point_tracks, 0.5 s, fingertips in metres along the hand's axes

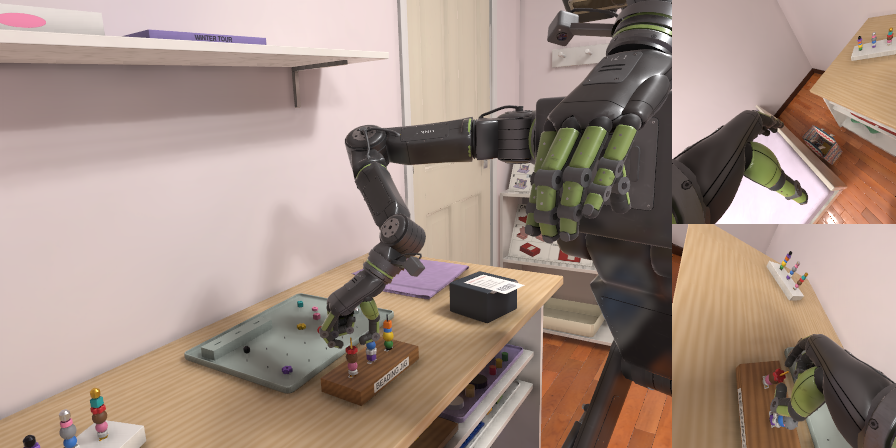R 27 223 947, 3 98 21, -97 8 -23, 16, tips 17 25 106, 17 69 108, 6 44 70, -10 41 62, -22 40 56. L 220 -11 467, 7 97 22, 84 -18 51, 96, tips 15 12 123, 21 -106 124, 4 -106 125, -13 -107 122, -28 -104 102. Base. Camera 511, -7 -97 -22
0: (348.8, 283.2, 0.921)
1: (359.8, 345.1, 0.951)
2: (340.6, 347.8, 0.943)
3 thumb: (0.017, 0.025, 0.106)
4 index: (0.017, 0.069, 0.108)
5 middle: (0.006, 0.044, 0.070)
6 ring: (-0.010, 0.041, 0.062)
7 little: (-0.022, 0.040, 0.056)
10: (586.8, 71.2, 0.441)
11: (619.1, 200.6, 0.497)
12: (539.9, 222.3, 0.438)
13 thumb: (0.015, 0.012, 0.123)
14 index: (0.021, -0.106, 0.124)
15 middle: (0.004, -0.106, 0.125)
16 ring: (-0.013, -0.107, 0.122)
17 little: (-0.028, -0.104, 0.102)
base: (0.000, 0.000, 0.000)

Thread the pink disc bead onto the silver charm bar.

0: (348.4, 278.0, 0.920)
1: (359.5, 340.2, 0.950)
2: (340.1, 342.9, 0.941)
3 thumb: (0.017, 0.025, 0.107)
5 middle: (0.006, 0.044, 0.074)
6 ring: (-0.011, 0.041, 0.065)
7 little: (-0.022, 0.040, 0.058)
10: (586.9, 71.1, 0.441)
11: (619.1, 200.6, 0.497)
12: (539.9, 222.2, 0.438)
